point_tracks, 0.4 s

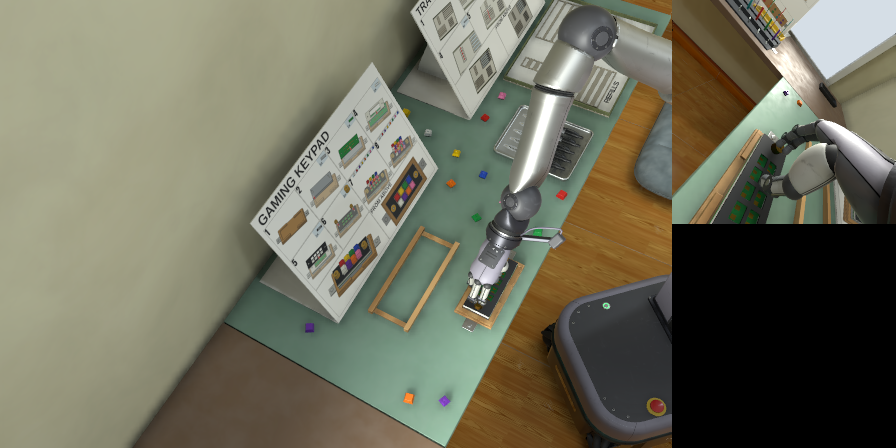R 288 123 1374, 9 52 85, -63 69 -35, 40, tips 12 13 104, 20 66 106, 5 65 105, -8 34 55. Base. Camera 1312, -10 -52 -85
0: (492.4, 257.6, 1.272)
1: (495.4, 276.7, 1.385)
2: (477.9, 299.3, 1.364)
3: (0.012, 0.013, 0.104)
4: (0.020, 0.066, 0.106)
5: (0.005, 0.065, 0.105)
6: (-0.008, 0.034, 0.055)
base: (0.000, 0.000, 0.000)

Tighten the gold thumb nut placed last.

0: (498.7, 269.3, 1.268)
1: (509.2, 298.3, 1.367)
2: (476.9, 299.6, 1.373)
5: (0.005, 0.066, 0.106)
